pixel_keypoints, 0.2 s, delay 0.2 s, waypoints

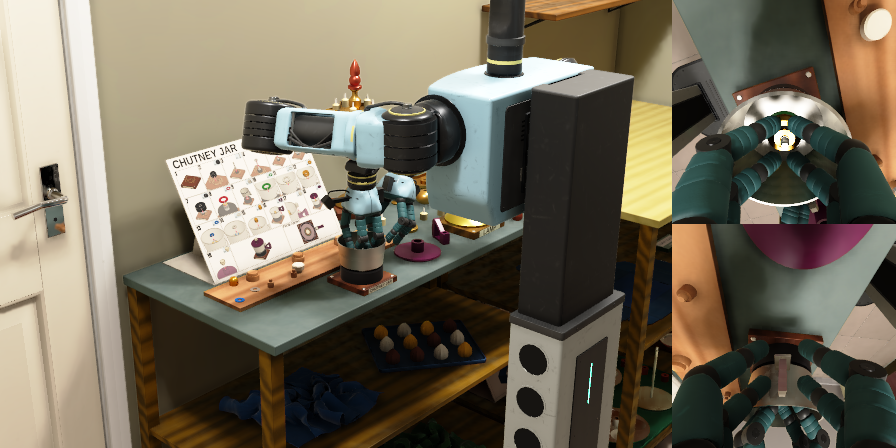R 105 24 2164, -25 97 -1, 82 20 -53, 24, tips 18 -20 131, 19 20 131, -19 20 131, -19 -20 131. L 53 47 2100, 0 93 36, -47 -32 82, 4, tips 19 10 131, 19 -10 131, -19 -10 131, -19 10 131. Base. Camera 887, -1 -93 -36

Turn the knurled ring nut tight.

R561435500540513499555518501t500500500i500500500m500501500r500500500 L525454501521531502528538500t500500500i500499500m500499500r500500500 B500500500
